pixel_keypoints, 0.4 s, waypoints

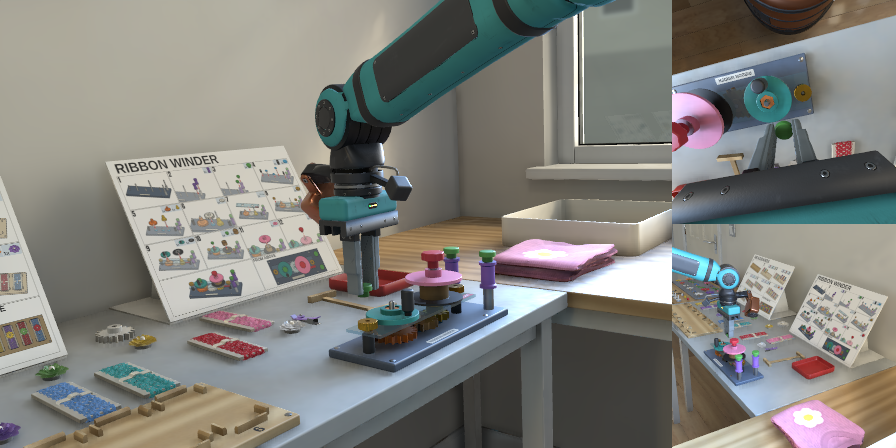R 37 80 944, 6 99 14, -66 15 -74, 22. Camera 311, -6 -99 -15

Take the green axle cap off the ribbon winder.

R475525531485648522475654540
